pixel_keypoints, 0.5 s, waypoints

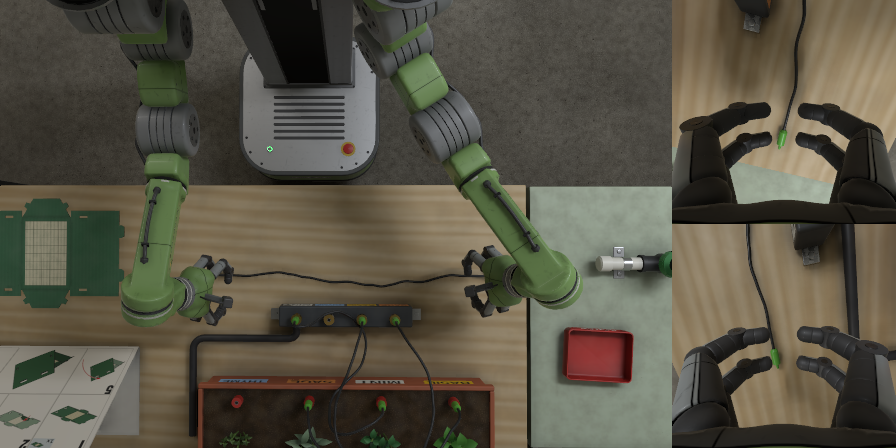R -238 133 1119, 27 6 96, -17 98 -1, 26, tips 19 -21 130, 18 21 131, -18 21 131, -18 -21 131. L 286 117 1108, -23 11 97, -21 -98 6, 26, tips 19 21 131, 18 -21 131, -18 -21 131, -18 21 131. Base. Camera 1183, -2 -2 -100

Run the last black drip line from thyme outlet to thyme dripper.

R365583525380562526381590526i500500500m500500500r500499500 L663585523647561524648594525t500500500i500500500m500500500r500500500 B500500500
